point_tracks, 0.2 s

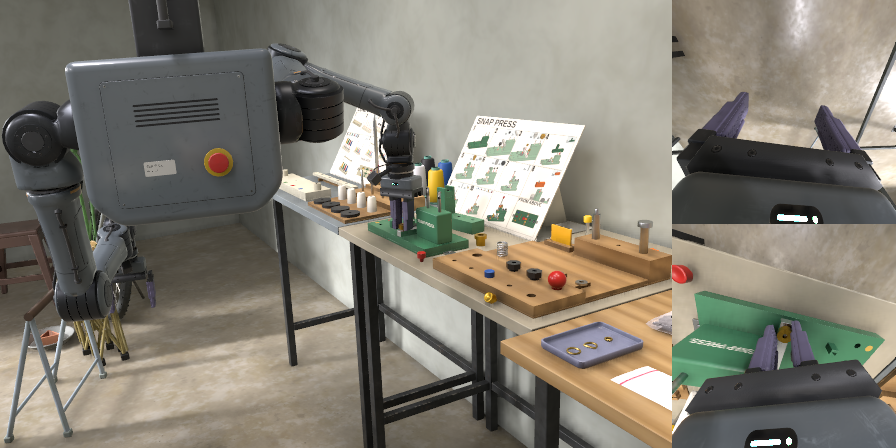R 167 1 1531, 7 96 26, -75 -12 65, 22. L -538 213 1628, 7 96 26, -98 12 -16, 94. Base. Camera 1268, -7 -96 -26
0: (399.7, 175.9, 1.499)
1: (409.0, 224.2, 1.517)
2: (394.9, 222.2, 1.544)
10: (124.4, 260.7, 1.596)
11: (109.3, 306.5, 1.618)
12: (153.8, 300.6, 1.637)
base: (0.000, 0.000, 0.000)

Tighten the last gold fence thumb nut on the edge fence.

0: (399.9, 175.8, 1.499)
1: (405.4, 223.6, 1.524)
2: (398.7, 222.6, 1.537)
10: (124.3, 260.8, 1.596)
11: (109.3, 306.6, 1.618)
12: (153.8, 300.7, 1.636)
